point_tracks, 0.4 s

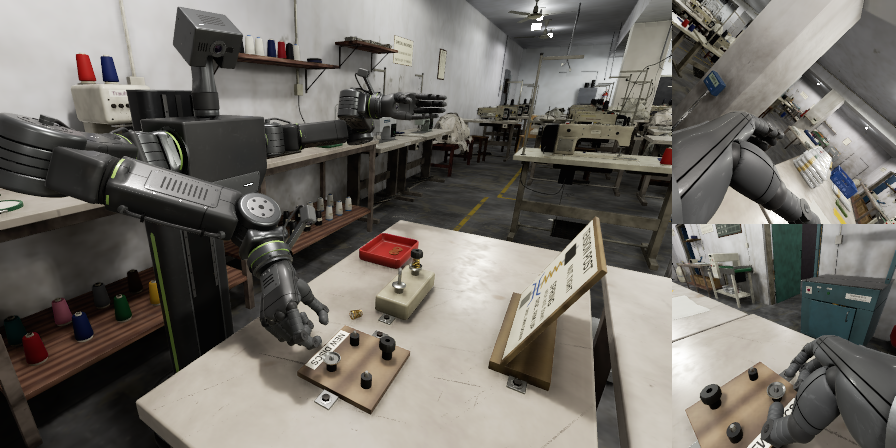R -16 148 469, 66 74 13, -15 30 -94, 20, tips 14 17 90, 14 62 91, 5 36 62, -8 34 55, -18 34 49. L 205 -282 801, 45 30 -84, -89 17 -42, 81, tips 13 10 103, 18 -89 104, 3 -90 105, -11 -90 102, -24 -88 86. Base. Camera 348, 0 -94 -34
0: (261.7, 269.2, 0.454)
1: (326.0, 325.2, 0.488)
2: (320.6, 343.1, 0.451)
3: (0.014, 0.017, 0.090)
4: (0.014, 0.062, 0.091)
5: (0.005, 0.036, 0.062)
6: (-0.008, 0.034, 0.055)
7: (-0.018, 0.034, 0.049)
10: (393.7, 99.1, 0.902)
11: (407.2, 100.0, 0.780)
12: (441.7, 99.1, 0.822)
13: (0.013, 0.010, 0.103)
14: (0.018, -0.089, 0.104)
15: (0.003, -0.090, 0.105)
16: (-0.011, -0.090, 0.102)
17: (-0.024, -0.088, 0.086)
base: (0.000, 0.000, 0.000)

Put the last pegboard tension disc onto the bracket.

0: (266.9, 293.3, 0.447)
1: (332.2, 349.4, 0.479)
2: (326.3, 369.7, 0.441)
4: (0.013, 0.062, 0.091)
10: (393.8, 99.3, 0.902)
11: (407.3, 100.2, 0.780)
12: (441.8, 99.3, 0.822)
